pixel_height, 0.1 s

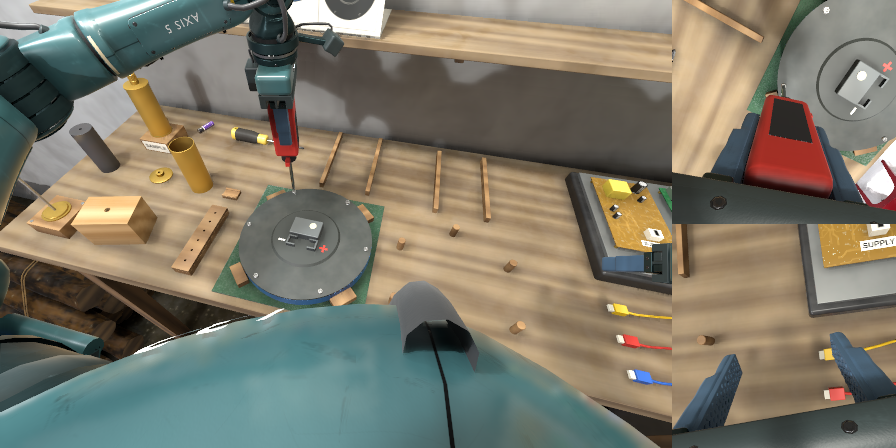R 446 384 209, 8 87 49, 99 0 -15, 76. L -87 319 450, 0 100 1, 2 1 -100, 42. Base. Head 14 53. Camera 517, 0 80 60, 100 0 0

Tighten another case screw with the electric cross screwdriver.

R643267133 L286131192500500500490 B500500500
